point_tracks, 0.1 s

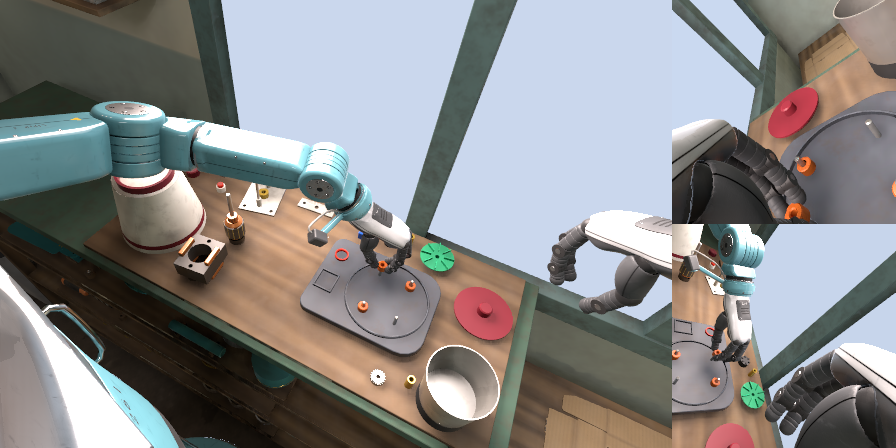R 267 71 437, -7 64 77, -31 -74 59, 23, tips 15 28 124, 24 65 125, 6 66 125. L 85 71 713, 0 65 76, -99 -8 7, 9, tips 15 -33 124, 24 -58 126, 6 -57 125. Base. Camera 657, 7 -64 -76
0: (649.8, 216.2, 0.345)
1: (589.7, 303.5, 0.424)
2: (563.9, 271.1, 0.450)
3: (0.015, 0.028, 0.124)
4: (0.024, 0.065, 0.125)
5: (0.006, 0.066, 0.125)
10: (388.9, 218.7, 0.622)
11: (373.7, 261.7, 0.714)
12: (390.0, 263.2, 0.712)
13: (0.015, -0.033, 0.124)
14: (0.024, -0.058, 0.126)
15: (0.006, -0.057, 0.125)
base: (0.000, 0.000, 0.000)

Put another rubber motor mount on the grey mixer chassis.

0: (649.8, 216.1, 0.345)
1: (589.7, 303.4, 0.425)
2: (563.9, 271.0, 0.450)
3: (0.014, 0.028, 0.124)
10: (388.9, 219.0, 0.623)
11: (376.2, 262.2, 0.715)
12: (387.3, 263.2, 0.714)
13: (0.017, -0.049, 0.120)
14: (0.022, -0.049, 0.123)
15: (0.006, -0.051, 0.122)
